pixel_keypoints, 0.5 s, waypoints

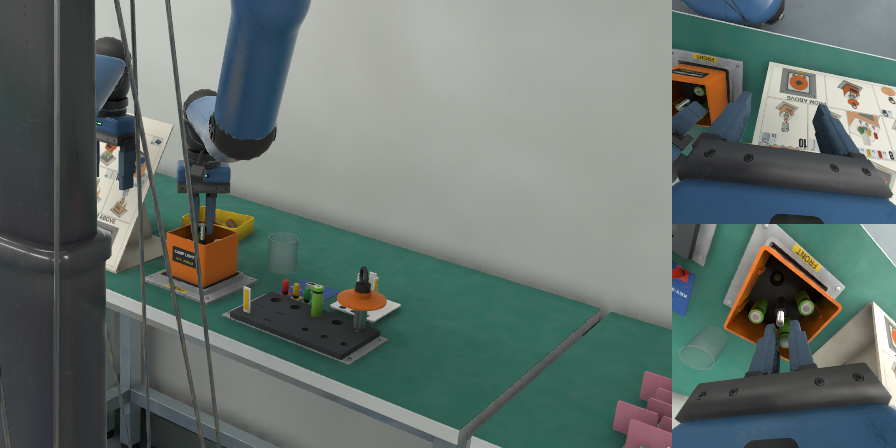R -250 4 1875, -7 93 36, -98 0 -20, 17. L -422 -87 1868, -7 94 34, -82 -25 51, 79. Base. Camera 765, 7 -94 -34

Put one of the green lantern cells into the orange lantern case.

R368420502373511502358511503 L274335500255420500293438500 B500500500
